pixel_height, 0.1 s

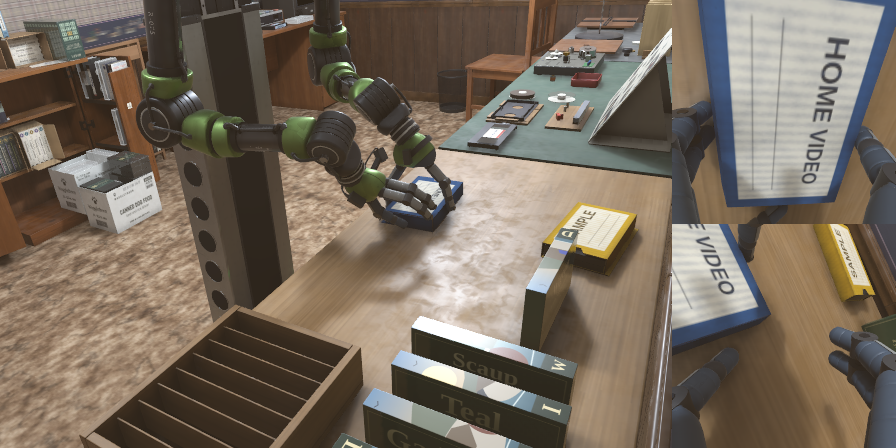R 114 487 933, 79 61 -4, 44 -61 -66, 80, tips 0 -49 146, 12 48 147, -12 48 147. L 143 519 1055, 9 99 -5, 86 -11 -50, 121, tips 0 70 145, 12 -69 146, -12 -69 146. Base. Camera 541, -4 47 88, 100 8 0

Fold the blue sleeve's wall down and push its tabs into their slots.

R414213055500500500501t500500500i500500500m500500500 L420201024502500503484t500494502i500505502m500504501 B500500500
